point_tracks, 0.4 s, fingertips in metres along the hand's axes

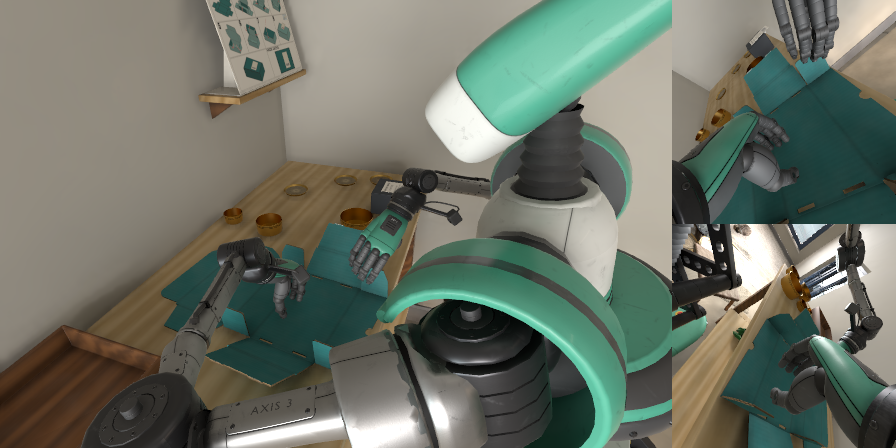R 80 104 832, -32 75 58, -46 41 -79, 33, tips 15 23 124, 21 71 125, 4 71 125, -12 71 122, -28 73 109. L -98 170 814, 2 85 52, -41 48 -77, 42, tips 15 -18 124, 21 -75 126, 4 -75 125, -12 -76 122, -28 -78 110. Base. Camera 628, -1 -85 -52
0: (393.8, 230.1, 0.763)
1: (375.9, 264.5, 0.853)
2: (366.6, 277.1, 0.811)
3 thumb: (0.015, 0.023, 0.124)
4 index: (0.021, 0.071, 0.125)
5 middle: (0.004, 0.071, 0.125)
6 ring: (-0.012, 0.071, 0.122)
7 little: (-0.028, 0.073, 0.109)
10: (284.6, 257.4, 0.751)
11: (281.9, 312.2, 0.790)
12: (296.4, 293.7, 0.838)
13 thumb: (0.015, -0.018, 0.124)
14 index: (0.021, -0.075, 0.126)
15 middle: (0.004, -0.075, 0.125)
16 ring: (-0.012, -0.076, 0.122)
17 little: (-0.028, -0.078, 0.110)
base: (0.000, 0.000, 0.000)

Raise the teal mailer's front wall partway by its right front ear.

0: (394.1, 230.1, 0.763)
1: (376.0, 264.5, 0.854)
2: (366.7, 277.0, 0.811)
5 middle: (0.004, 0.070, 0.125)
10: (284.6, 257.3, 0.752)
11: (281.8, 312.1, 0.790)
12: (296.4, 293.5, 0.838)
13 thumb: (0.016, -0.018, 0.124)
14 index: (0.022, -0.075, 0.125)
base: (-0.008, -0.046, 0.070)
